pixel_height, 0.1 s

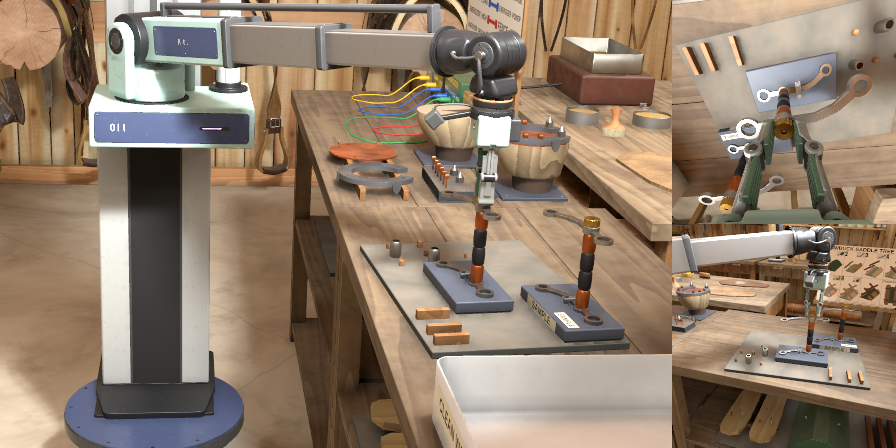R 265 518 1749, 0 100 0, -5 0 100, 22. Camera 713, 1 32 95, 100 -4 0

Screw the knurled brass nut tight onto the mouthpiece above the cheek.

R483192195500569500478
